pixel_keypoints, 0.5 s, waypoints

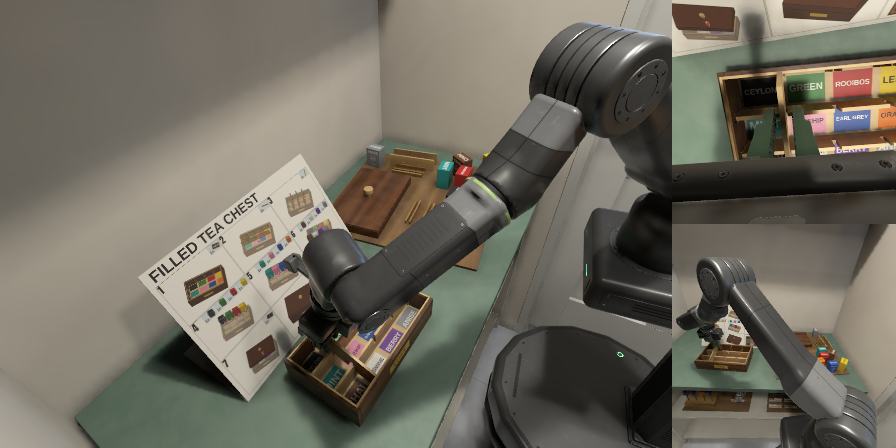R -14 204 665, -6 68 73, 60 -56 57, 16. Base. Camera 667, -11 -76 -64

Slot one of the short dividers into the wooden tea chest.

R517642476499697485511674485 B500500500
